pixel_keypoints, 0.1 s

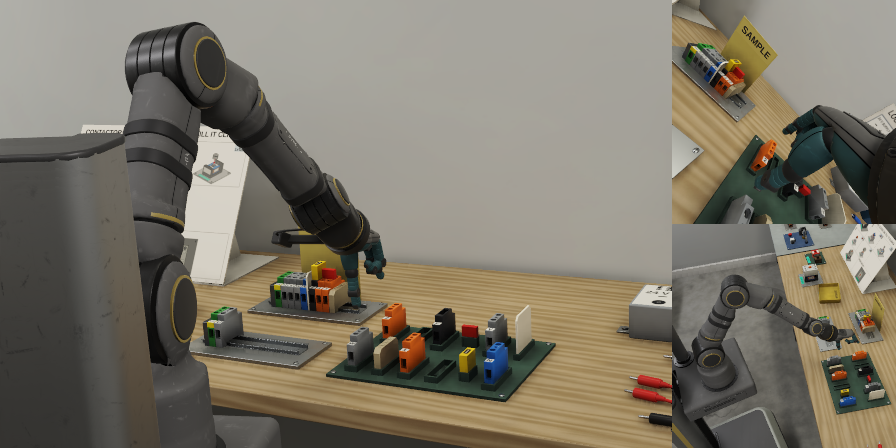R 47 88 1533, 17 88 45, 44 -47 76, 48, tips 13 -3 105, 12 78 107, 5 36 62. Base. Camera 555, -7 -97 -24

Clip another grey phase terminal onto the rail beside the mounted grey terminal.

R569486487572616487591575489t500500500i500504498m500500499 B500500500
